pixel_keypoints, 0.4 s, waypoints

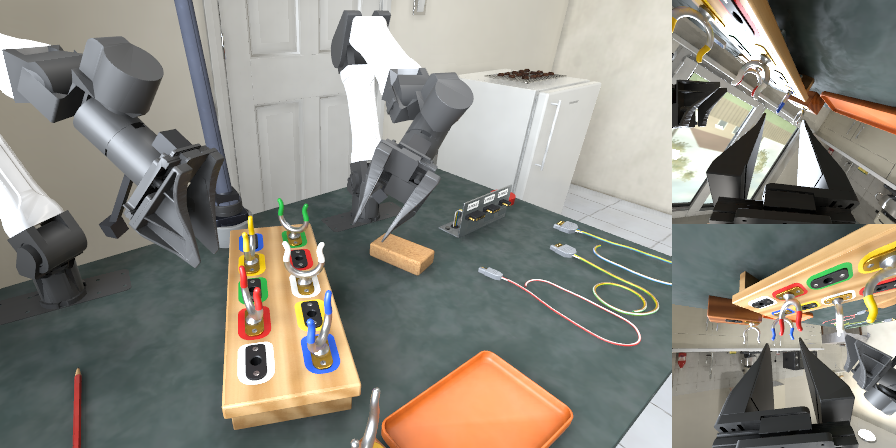R -164 33 486, 72 69 4, 26 -33 90, 38. L 53 3 591, -49 74 -46, 86 50 -9, 46. Camera 1191, 1 -88 -48

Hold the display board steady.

R343405525403525578417497570 L592453398554564444523512411
